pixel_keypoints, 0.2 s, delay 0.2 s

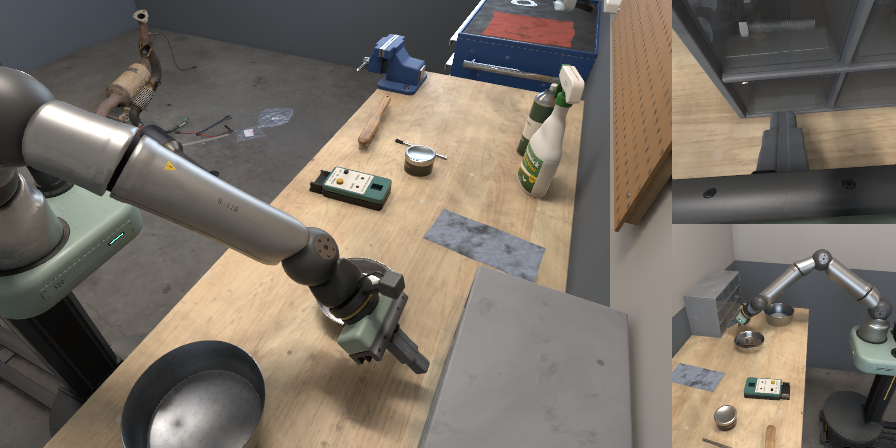R 118 199 596, 68 70 20, -44 61 -66, 0. Camera 1484, 0 -73 -68

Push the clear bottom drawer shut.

R533629492592701494587723489
